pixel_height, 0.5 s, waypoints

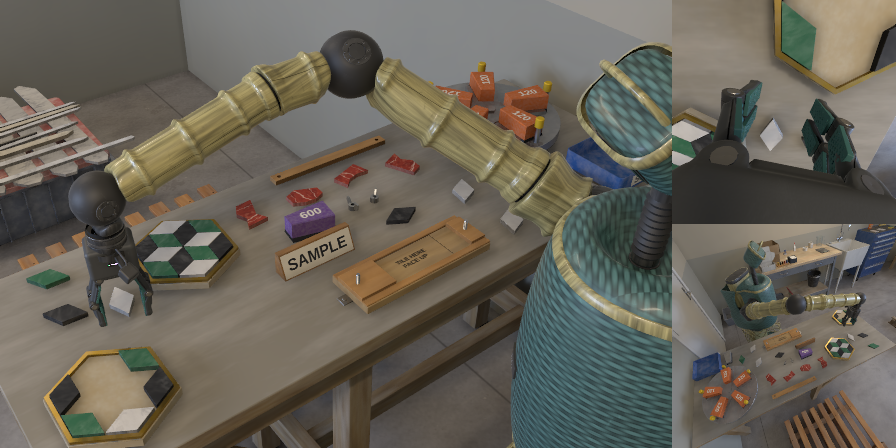R -373 956 990, 0 100 0, -94 0 -35, 65. Base. Camera 1039, 0 62 79, 100 0 0

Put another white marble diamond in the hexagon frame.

R114278075501535500500 B500500500
